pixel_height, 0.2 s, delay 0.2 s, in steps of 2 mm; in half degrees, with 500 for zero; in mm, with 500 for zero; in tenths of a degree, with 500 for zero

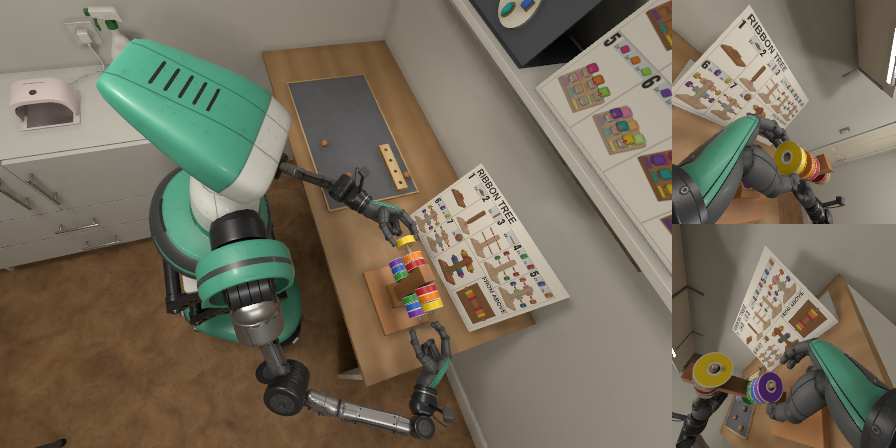R 351 856 106, -32 -4 95, 93 20 32, 61, tips 15 9 124, 23 85 125, 6 85 125, -10 40 66, -22 39 59. L 278 757 325, 33 -6 -94, -93 -20 -31, 47, tips 14 -15 124, 24 -77 125, 6 -77 125, -10 -42 56, -22 -42 51. Base. Camera 1783, 12 90 43, 99 -13 0

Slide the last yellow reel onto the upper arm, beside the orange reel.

R424330464500500500501i500500500m500500500r500500500l500500500 L404242513500500500485t502487498i499507499m500506498r500500500l501501501 B500500500
